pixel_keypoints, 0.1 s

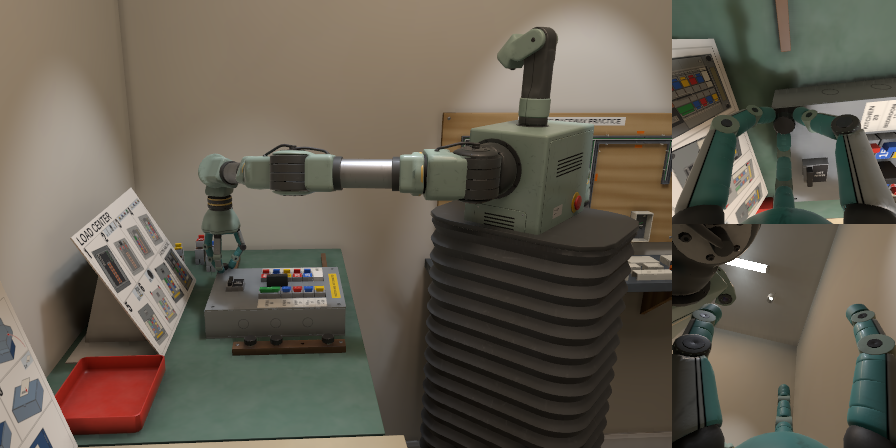R 430 -192 1566, -9 -91 -40, -39 -34 86, 142, tips 0 -82 147, 71 41 147, -71 41 147. L -285 103 1462, -1 96 29, 88 -13 45, 25, tips 0 21 146, 17 -10 146, -18 -10 146. Base. Camera 604, 1 -96 -29

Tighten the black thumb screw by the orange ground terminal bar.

R656454500t500500500i500500500m500500500 L386491500393555509381564491t500502500i502498500m498498500 B500500500
